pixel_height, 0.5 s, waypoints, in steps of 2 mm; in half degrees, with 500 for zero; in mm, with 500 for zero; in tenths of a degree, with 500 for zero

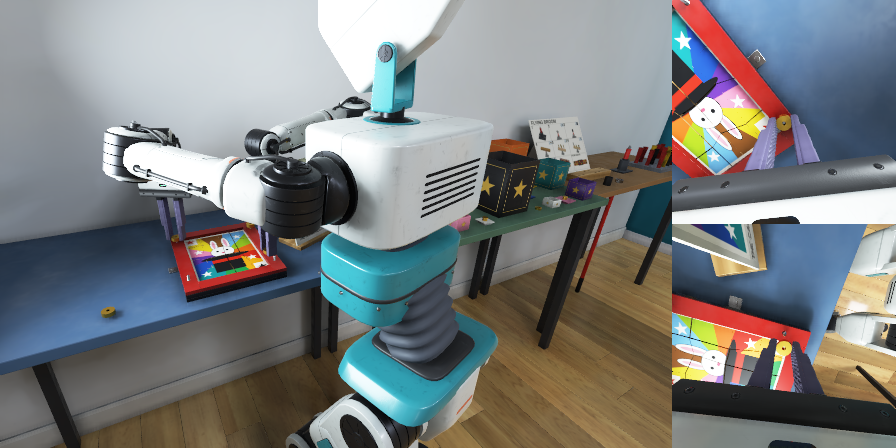R -156 434 797, 0 100 0, 59 0 -81, 25. L -429 455 896, 0 100 0, -100 0 2, 24. Base. Camera 1323, 1 42 91, 100 -3 0

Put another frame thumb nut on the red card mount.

R270247443500500500492 L175235433500500500494 B500500500
